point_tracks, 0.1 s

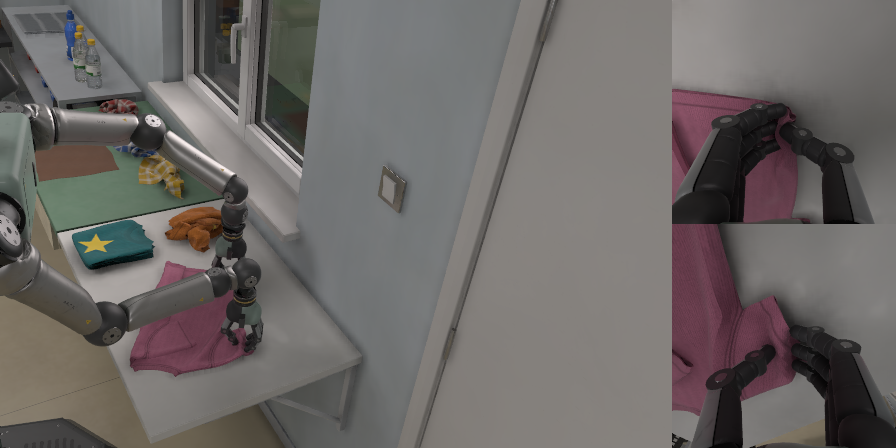R -254 317 1771, -12 83 55, 99 10 7, 18, tips 0 -19 145, 23 16 147, 0 16 146, -23 16 146. L -329 157 1999, -16 82 55, 99 13 10, 0, tips 0 4 138, 23 -7 142, 0 -13 144, -23 -8 142. Base. Camera 2049, 12 -82 -55
0: (243.2, 306.5, 1.705)
1: (234.3, 339.3, 1.769)
2: (248.2, 340.5, 1.772)
3: (0.000, -0.019, 0.145)
4: (0.023, 0.016, 0.147)
5: (0.000, 0.016, 0.146)
6: (-0.023, 0.016, 0.146)
10: (230.5, 242.7, 1.933)
11: (230.8, 274.7, 2.000)
12: (224.3, 273.9, 1.998)
13: (0.000, 0.004, 0.138)
14: (0.023, -0.007, 0.142)
15: (0.000, -0.013, 0.144)
16: (-0.023, -0.008, 0.142)
base: (0.000, 0.000, 0.000)

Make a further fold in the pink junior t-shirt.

0: (243.2, 307.7, 1.706)
1: (235.7, 340.6, 1.772)
2: (246.7, 341.5, 1.774)
3: (0.000, -0.014, 0.145)
4: (0.023, 0.011, 0.147)
5: (0.000, 0.012, 0.146)
6: (-0.023, 0.011, 0.146)
10: (230.5, 243.2, 1.935)
11: (230.8, 275.1, 2.001)
12: (224.3, 274.3, 1.999)
13: (0.000, -0.006, 0.134)
14: (0.023, -0.003, 0.142)
15: (0.000, -0.002, 0.142)
16: (-0.023, -0.005, 0.142)
